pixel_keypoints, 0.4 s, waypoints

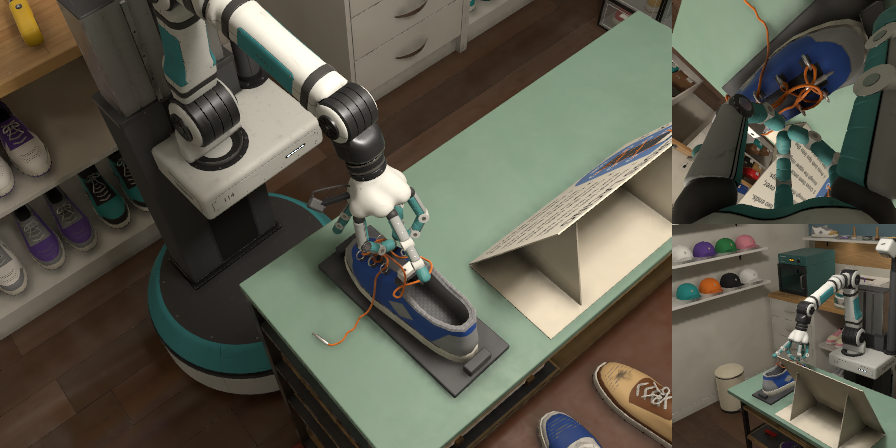R 99 32 1182, 33 76 56, 75 -57 34, 9, tips 0 -12 132, 113 -36 129, 7 10 133, -8 10 133, -108 -35 133. Base. Camera 1114, -8 -58 -81

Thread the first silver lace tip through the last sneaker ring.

R535449511550544510565525511t500500500i500500500m500500500r500500500l498499498 B500500500
